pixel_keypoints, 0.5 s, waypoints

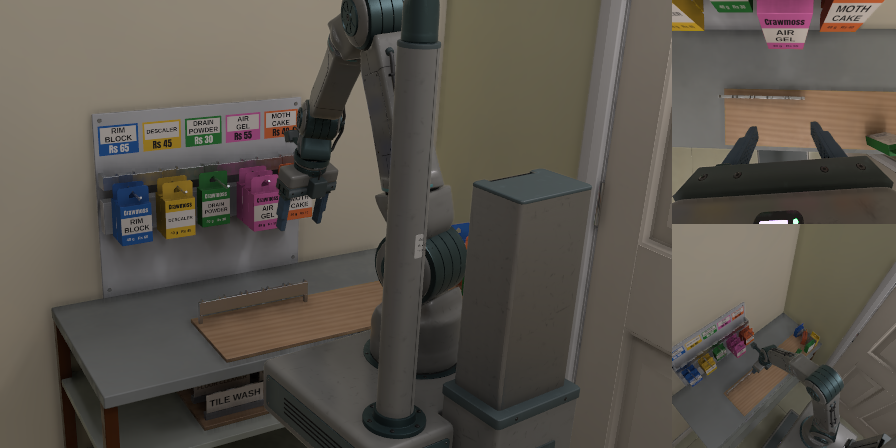R -73 -8 1744, -19 83 52, 81 -17 56, 75. Base. Camera 818, 3 -94 -34

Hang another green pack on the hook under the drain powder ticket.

R564441542534521539567508541 B500500500
